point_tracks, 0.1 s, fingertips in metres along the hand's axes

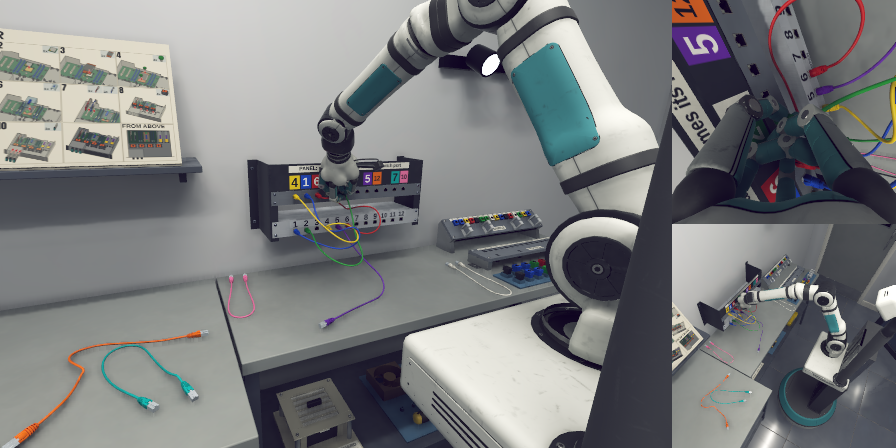R 16 -86 991, 6 55 83, -86 45 -24, 8, tips 0 -6 139, -14 4 115, 9 10 140, -5 16 141, 21 7 90. Base. Camera 1308, 2 -96 -27
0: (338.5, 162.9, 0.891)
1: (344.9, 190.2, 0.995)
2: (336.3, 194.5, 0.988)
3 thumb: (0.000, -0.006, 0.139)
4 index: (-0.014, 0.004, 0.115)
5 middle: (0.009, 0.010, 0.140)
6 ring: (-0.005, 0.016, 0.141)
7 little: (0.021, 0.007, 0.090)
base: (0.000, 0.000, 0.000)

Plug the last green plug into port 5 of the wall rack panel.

0: (338.4, 162.7, 0.890)
1: (343.6, 190.8, 0.992)
2: (337.5, 193.8, 0.987)
3 thumb: (0.000, 0.000, 0.136)
4 index: (-0.019, 0.007, 0.107)
5 middle: (0.006, 0.003, 0.135)
6 ring: (-0.009, 0.010, 0.140)
7 little: (0.020, 0.006, 0.093)
